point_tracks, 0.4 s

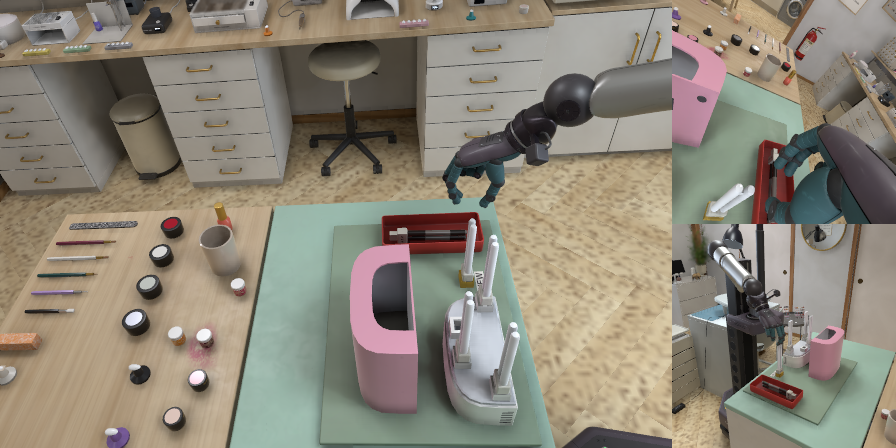R 241 -47 924, 3 74 67, -92 -24 30, 31, tips 15 24 124, 24 70 125, 7 70 126, -10 40 66, -22 39 60. Camera 1644, -10 -71 -70
0: (481.0, 139.9, 0.844)
1: (484.5, 200.2, 0.916)
2: (455.9, 193.7, 0.932)
3: (0.015, 0.024, 0.124)
4: (0.024, 0.070, 0.125)
5: (0.007, 0.070, 0.126)
6: (-0.010, 0.040, 0.066)
7: (-0.022, 0.039, 0.060)

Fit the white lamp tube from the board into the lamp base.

0: (481.1, 150.0, 0.818)
1: (488.8, 206.0, 0.898)
2: (458.5, 206.0, 0.905)
6: (-0.010, 0.040, 0.067)
7: (-0.021, 0.039, 0.060)
